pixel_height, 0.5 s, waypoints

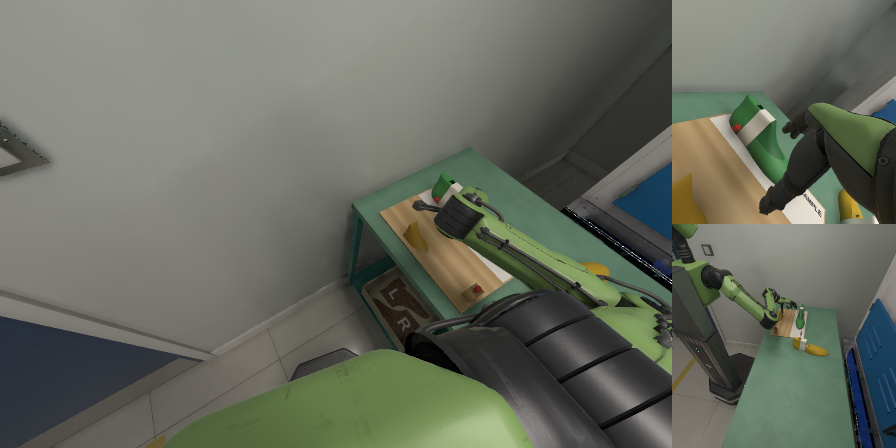R 330 528 388, 25 95 17, 60 -29 74, 96, tips 15 -9 124, 24 103 125, 6 102 125, -10 41 66. Base. Camera 650, 0 83 56, 100 0 0

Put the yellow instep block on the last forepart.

R458214122500500500500i500500500m500501500r500500499 B500500558
